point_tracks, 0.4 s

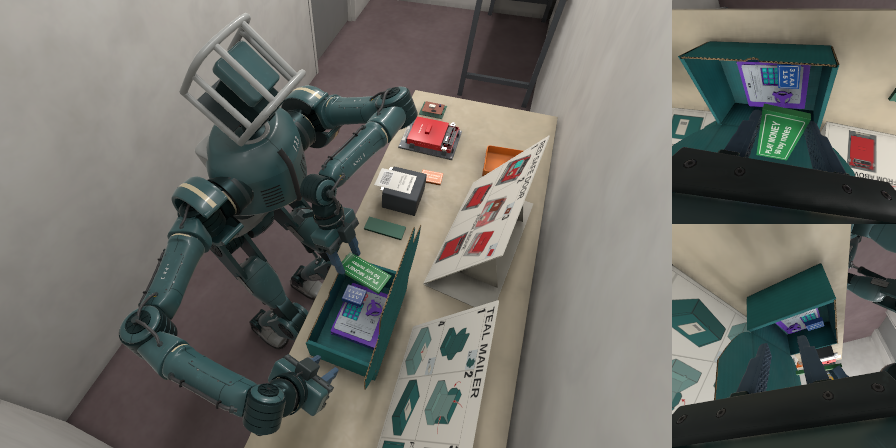R -25 298 850, 44 -1 90, -81 -44 39, 35. L 29 86 989, 32 76 57, 59 -63 52, 55. Base. Camera 1833, -6 -59 -80
0: (292.4, 387.9, 0.742)
1: (333.7, 374.3, 0.839)
2: (312.6, 359.2, 0.860)
10: (330.9, 220.7, 0.921)
11: (355.6, 248.5, 1.008)
12: (337.9, 269.3, 0.969)
base: (0.000, 0.000, 0.000)

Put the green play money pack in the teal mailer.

0: (292.1, 388.0, 0.742)
1: (333.5, 374.3, 0.839)
2: (312.5, 359.2, 0.860)
10: (330.7, 220.7, 0.921)
11: (354.3, 249.8, 1.005)
12: (339.0, 267.8, 0.972)
base: (-0.008, -0.025, 0.029)
